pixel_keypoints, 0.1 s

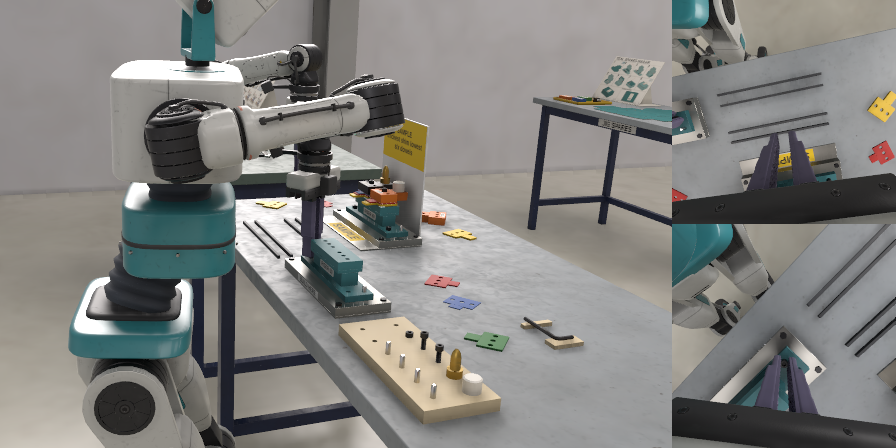R -50 52 1598, -5 96 28, 53 -22 82, 12. L -81 -120 1818, -5 96 28, -32 -28 90, 17. Base. Camera 546, 5 -96 -28

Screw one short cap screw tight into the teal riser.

R477451500470537505479536494 L466344500 B500500500
